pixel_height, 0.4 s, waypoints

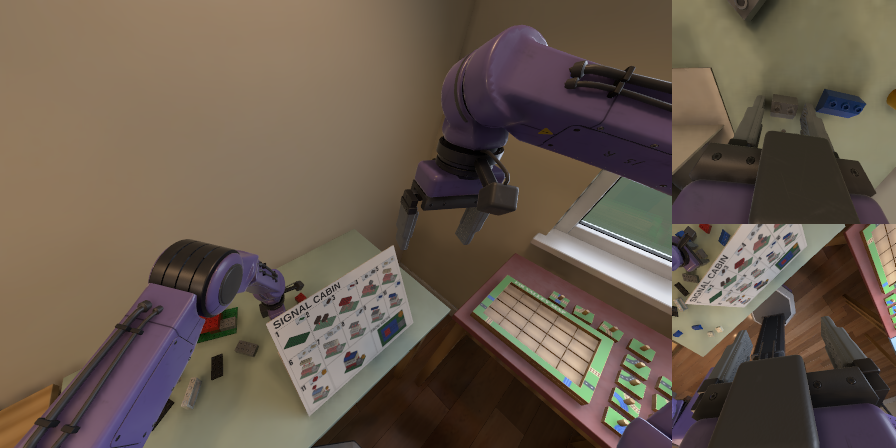R 158 251 261, 0 100 0, 99 0 11, 94. L -190 751 367, 0 100 0, -42 0 91, 49. Base. Camera 770, 0 65 76, 100 0 0

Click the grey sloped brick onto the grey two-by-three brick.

R432235519 L279319019500500500451
